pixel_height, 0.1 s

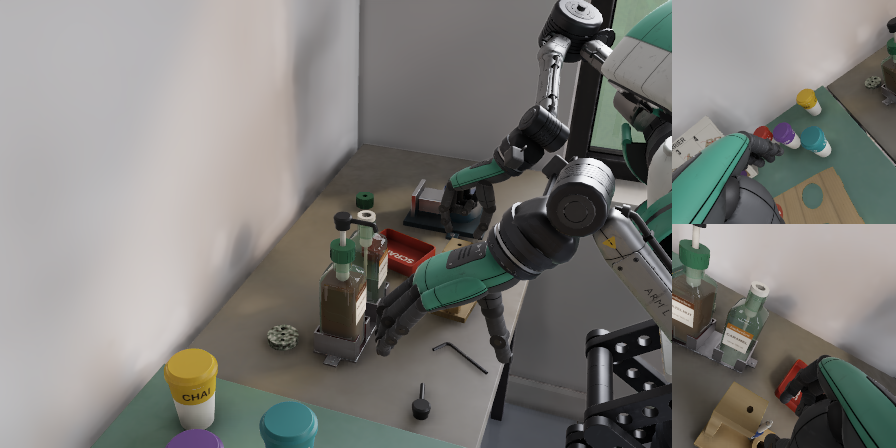R 221 674 1131, -6 99 -13, -89 0 46, 22, tips 15 21 124, 15 73 126, 6 43 74, -10 40 66, -22 39 59. L 114 501 612, 0 100 0, 96 0 -29, 96, tips 15 12 123, 21 -106 124, 4 -106 125, -13 -107 122, -28 -104 102. Base. Camera 818, 0 51 86, 100 0 0

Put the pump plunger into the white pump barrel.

R461232134500500500496t500504500i500494500m500500500r500500500l500500500 L446341316 B500500500
